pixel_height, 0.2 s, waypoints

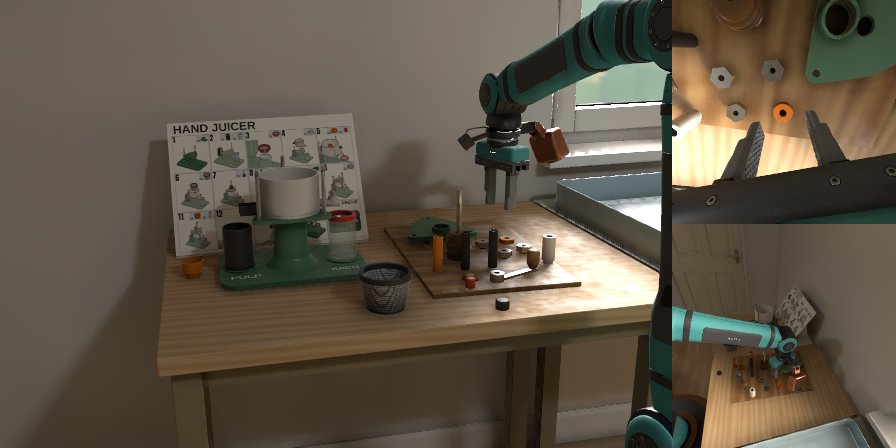R 332 402 1472, -1 100 0, -51 0 86, 46. Camera 505, -1 29 96, 100 3 0

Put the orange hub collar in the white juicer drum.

R507221055500500499500
